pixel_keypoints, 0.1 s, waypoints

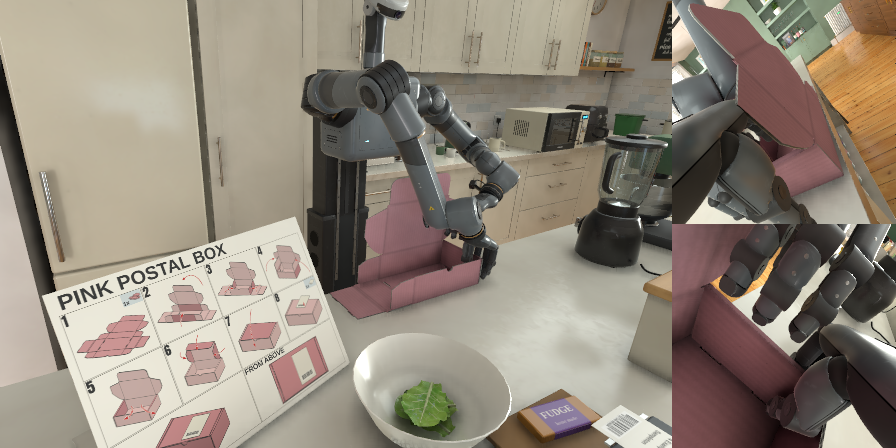R 377 128 1140, -2 94 35, 79 -20 58, 3, tips 18 28 123, 24 49 124, 6 47 124, -12 45 120. L 361 30 1200, -27 96 12, 71 11 70, 96, tips 17 12 122, 29 -104 124, 6 -107 125, -18 -107 121. Base. Camera 1448, 2 -94 -35

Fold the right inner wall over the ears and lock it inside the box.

R658510492650572495653570490t502527490i499486493m500492495r500500500 L650456493646519493627513493t500501499i500498500m500501500r500500500 B500500500
